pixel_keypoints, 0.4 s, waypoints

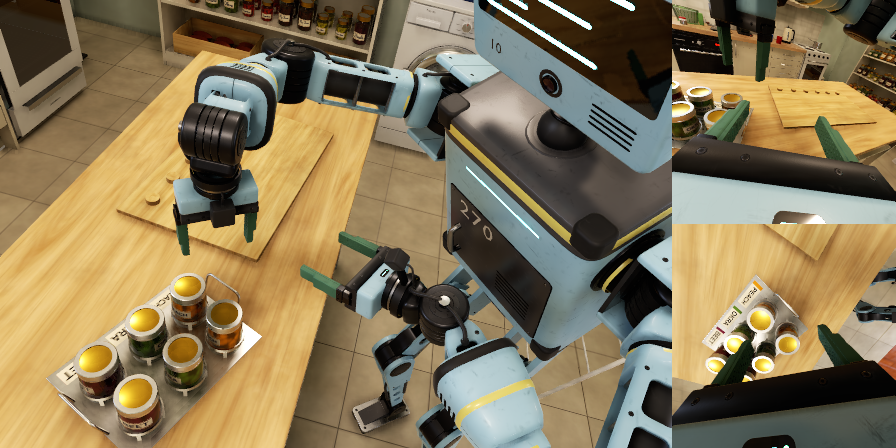R -189 25 770, -16 68 72, 91 -19 38, 90. L -14 51 785, -81 -38 44, 59 -50 64, 92. Base. Camera 786, 16 -70 -70

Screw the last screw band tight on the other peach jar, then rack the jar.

done
